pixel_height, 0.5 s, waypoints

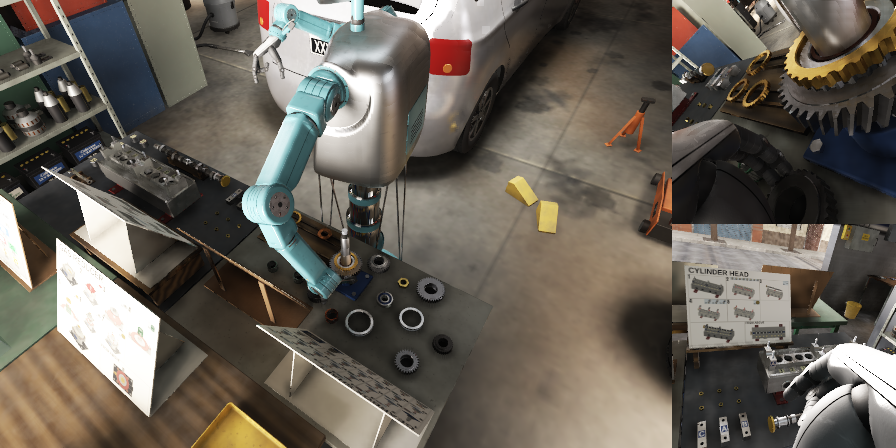R -267 687 1347, 13 87 -48, -97 0 -26, 54, tips 15 0 124, 15 94 125, 6 44 74. L -104 1083 704, 0 100 0, 48 0 -88, 66, tips 16 -6 124, 24 -87 125, 7 -87 125. Base. Camera 1105, -3 74 68, 100 4 0

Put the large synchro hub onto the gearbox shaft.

R268077418500500500499t500500500i500500500m500500500 L317290022500500500512t500506500i500494500m499494500 B500500500
